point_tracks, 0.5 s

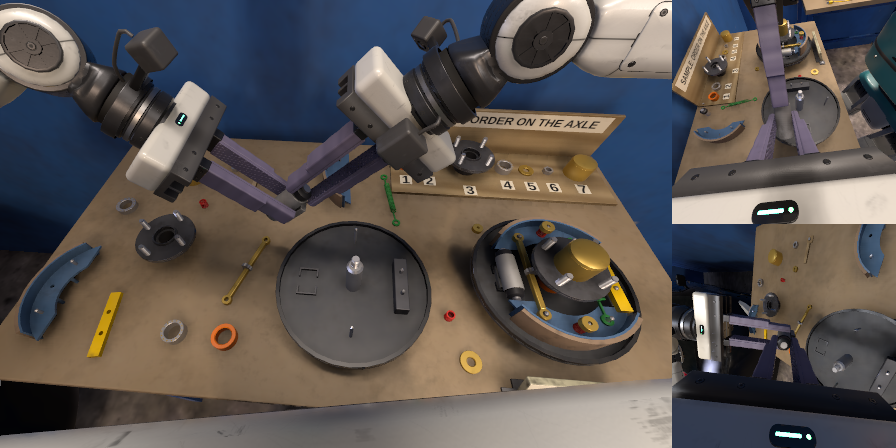R -37 -46 371, -71 39 59, 70 44 56, 23. L -69 -29 395, 70 45 56, -5 81 -59, 28. Base. Head -4 54. Camera 507, 0 -58 -81
0: (381.2, 133.4, 0.300)
1: (292.2, 178.1, 0.359)
2: (318.2, 195.5, 0.383)
10: (199.5, 149.3, 0.328)
11: (281.4, 215.6, 0.381)
12: (286.7, 188.4, 0.409)
base: (0.000, 0.000, 0.000)
head: (-0.074, 0.947)

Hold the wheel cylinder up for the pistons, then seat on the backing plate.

0: (385.2, 131.1, 0.297)
1: (289.5, 172.9, 0.351)
2: (325.1, 197.1, 0.384)
10: (200.7, 147.7, 0.325)
11: (285.3, 205.8, 0.386)
12: (287.6, 194.2, 0.398)
